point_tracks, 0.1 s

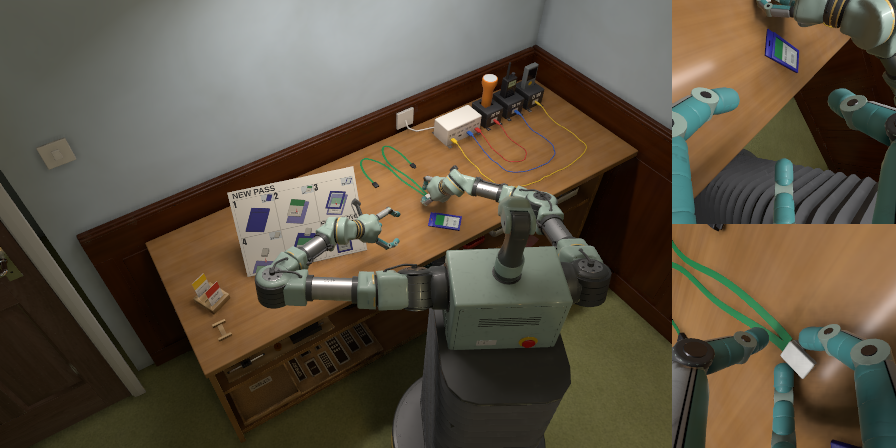R 341 -113 2140, -26 10 96, 41 91 2, 30, tips 0 -23 146, 20 11 146, -20 11 146. L 173 9 1847, 71 -5 70, 38 -82 -44, 81, tips 0 48 147, 42 -24 147, -42 -24 147. Base. Camera 1569, -7 -66 -75
0: (441.0, 187.5, 2.025)
1: (424.2, 186.5, 2.140)
2: (429.6, 198.6, 2.141)
3: (0.000, -0.023, 0.146)
4: (0.020, 0.011, 0.146)
5: (-0.020, 0.011, 0.146)
10: (363.7, 227.9, 1.762)
11: (395.7, 213.0, 1.825)
12: (382.5, 238.6, 1.869)
13: (0.000, 0.048, 0.147)
14: (0.042, -0.024, 0.147)
15: (-0.042, -0.024, 0.147)
base: (0.000, 0.000, 0.000)

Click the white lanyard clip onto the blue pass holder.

0: (440.9, 187.6, 2.025)
1: (424.7, 187.7, 2.140)
2: (429.1, 197.7, 2.141)
3: (0.000, -0.015, 0.146)
4: (0.013, 0.008, 0.146)
5: (-0.013, 0.008, 0.146)
10: (363.7, 227.9, 1.763)
11: (395.6, 213.0, 1.825)
12: (382.4, 238.6, 1.869)
